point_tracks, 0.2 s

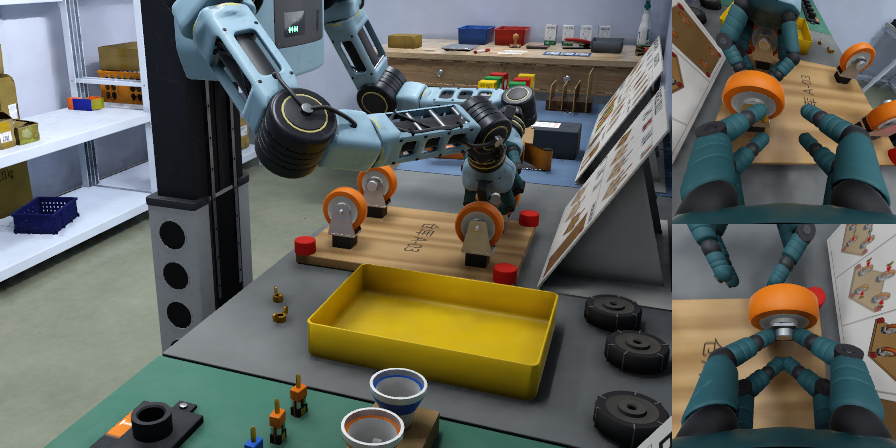R 275 -34 1261, 26 52 81, 92 12 -37, 15, tips 18 -15 130, 19 16 130, -19 5 131, -19 -6 131. L 276 -79 1343, -44 72 -55, -90 -33 29, 34, tips 18 25 131, 19 -25 131, -19 -25 131, -19 25 131. Base. Camera 1316, -1 -94 -34
0: (486.6, 163.2, 1.163)
1: (482.6, 202.5, 1.267)
2: (502.6, 204.6, 1.254)
3: (0.018, -0.015, 0.130)
4: (0.019, 0.016, 0.130)
5: (-0.019, 0.005, 0.131)
6: (-0.019, -0.006, 0.131)
10: (503.1, 138.7, 1.408)
11: (469.4, 176.2, 1.351)
12: (497.2, 185.2, 1.335)
13: (0.018, 0.025, 0.131)
14: (0.019, -0.025, 0.131)
15: (-0.019, -0.025, 0.131)
16: (-0.019, 0.025, 0.131)
base: (0.000, 0.000, 0.000)

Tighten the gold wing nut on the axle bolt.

0: (486.7, 163.3, 1.163)
1: (486.8, 203.1, 1.264)
2: (498.3, 204.3, 1.257)
3: (0.018, 0.013, 0.113)
4: (0.019, -0.025, 0.102)
5: (-0.019, -0.034, 0.096)
6: (-0.019, 0.032, 0.097)
10: (503.1, 138.6, 1.408)
11: (469.3, 176.2, 1.351)
12: (497.2, 185.2, 1.335)
13: (0.018, 0.024, 0.131)
14: (0.019, -0.026, 0.131)
16: (-0.019, 0.026, 0.131)
